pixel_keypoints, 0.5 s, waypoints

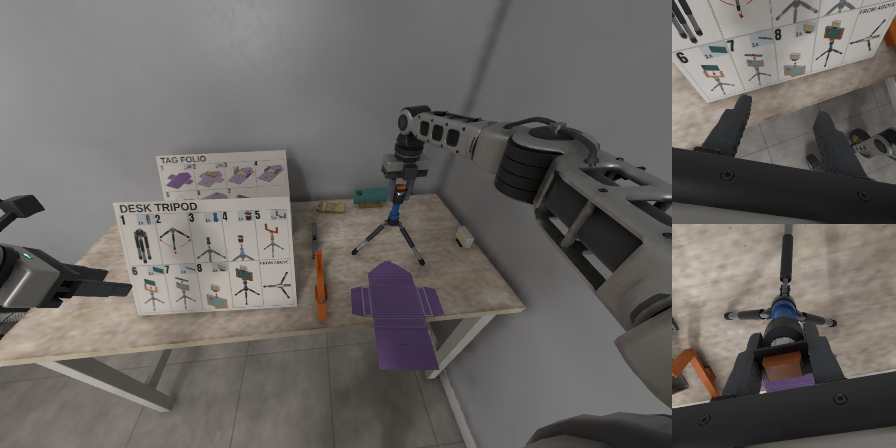R 183 -82 655, 0 75 66, 99 -7 8, 37. L -391 100 385, 21 34 92, 91 27 -31, 60. Base. Head -14 41. Camera 1340, 0 -75 -66

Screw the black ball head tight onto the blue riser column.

R569401505555453529567464478 L163569502287597501260572501 B500500500
